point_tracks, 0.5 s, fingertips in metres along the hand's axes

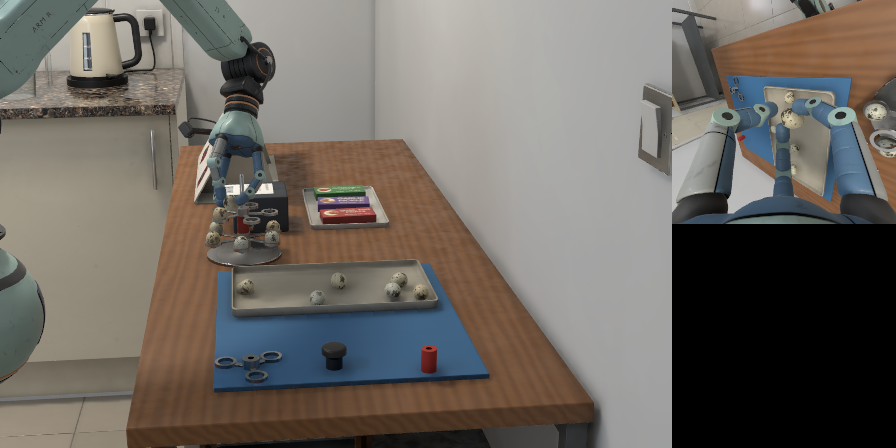R -183 -47 1752, -11 93 -34, 50 35 79, 23, tips 0 -17 146, 18 9 146, -19 9 147. Base. Camera 637, -1 -95 -30
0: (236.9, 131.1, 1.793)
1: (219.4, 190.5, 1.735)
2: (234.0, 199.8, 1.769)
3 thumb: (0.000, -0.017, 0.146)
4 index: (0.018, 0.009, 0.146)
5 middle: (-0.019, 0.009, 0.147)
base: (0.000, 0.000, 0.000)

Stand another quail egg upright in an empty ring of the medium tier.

0: (183.1, 126.3, 1.869)
1: (200.2, 171.6, 1.795)
2: (201.6, 181.2, 1.817)
4 index: (0.013, 0.008, 0.145)
5 middle: (-0.014, 0.008, 0.145)
